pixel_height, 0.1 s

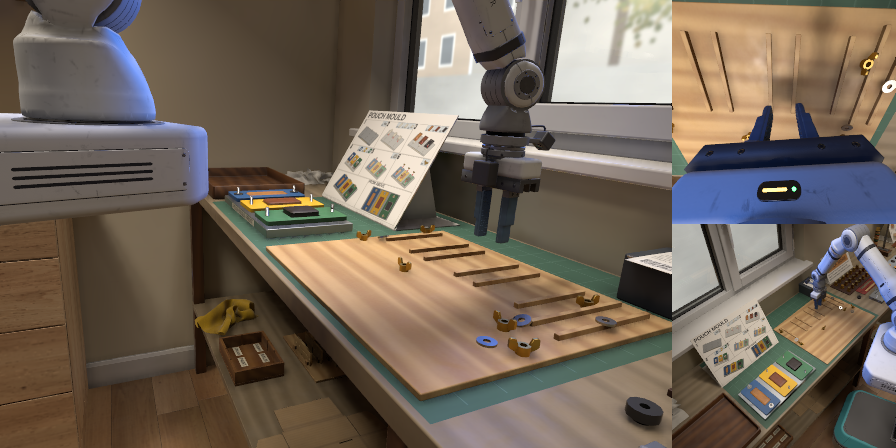R 256 181 709, 0 100 1, 53 1 -85, 33. Base. Camera 270, 1 24 97, 100 -5 0

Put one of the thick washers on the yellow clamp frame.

R522240089500504500500 B500500500
